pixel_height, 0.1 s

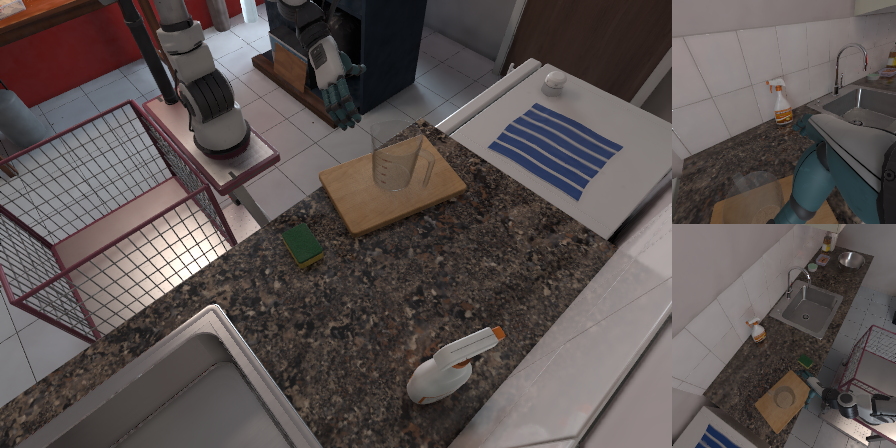R 38 527 666, 66 74 -8, -12 0 -99, 96, tips 15 -37 107, 21 130 107, 4 131 108, -13 131 104. Camera 801, -3 83 55, 100 4 0

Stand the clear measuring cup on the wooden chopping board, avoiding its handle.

done
